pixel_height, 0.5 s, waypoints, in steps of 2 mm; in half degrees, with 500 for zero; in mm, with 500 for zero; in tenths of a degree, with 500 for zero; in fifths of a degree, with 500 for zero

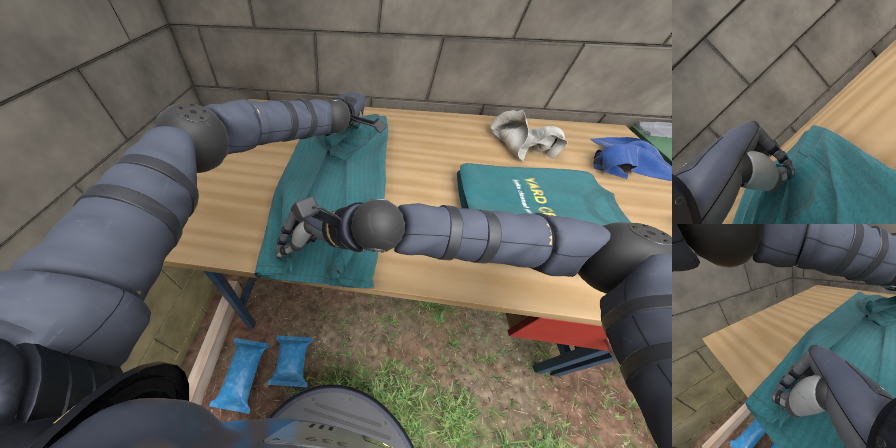R -106 411 283, -62 76 -19, -30 0 95, 0, tips 17 37 125, 17 51 125, 7 45 63, -10 43 56, -22 42 51. L 65 398 733, 12 85 52, -31 53 -79, 0, tips 16 -39 125, 16 -52 126, 6 -45 63, -10 -43 56, -22 -42 51. Base. Head 15 50. Camera 1248, 0 77 64, 100 0 0

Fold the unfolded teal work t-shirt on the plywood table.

R282248416500496498500t502534483i507467481m500500500r500500500l501499501 L359125420501501500501t504466483i507533482m500501501r500500500l501501501 B500500500
